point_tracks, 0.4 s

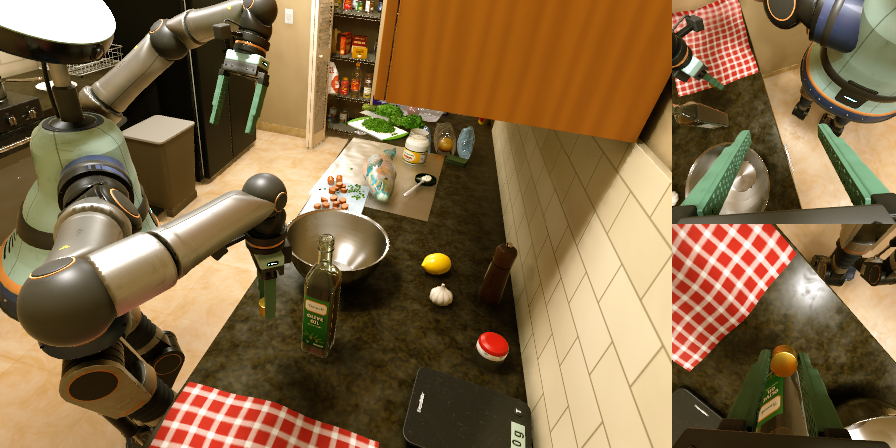R -126 146 746, -8 83 56, -40 -54 74, 32. L -211 -205 836, -27 95 13, -88 -30 36, 80. Camera 715, 8 -83 -56
0: (264.7, 251.0, 0.679)
1: (269.8, 313.1, 0.727)
2: (261.9, 293.7, 0.765)
10: (245.9, 63.2, 0.820)
11: (212.5, 117.3, 0.854)
12: (251.3, 127.8, 0.818)

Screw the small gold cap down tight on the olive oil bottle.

0: (270.5, 201.1, 0.629)
1: (272.4, 265.4, 0.688)
2: (269.2, 258.2, 0.703)
10: (264.2, 94.4, 0.846)
11: (229.9, 146.2, 0.825)
12: (278.6, 151.4, 0.817)
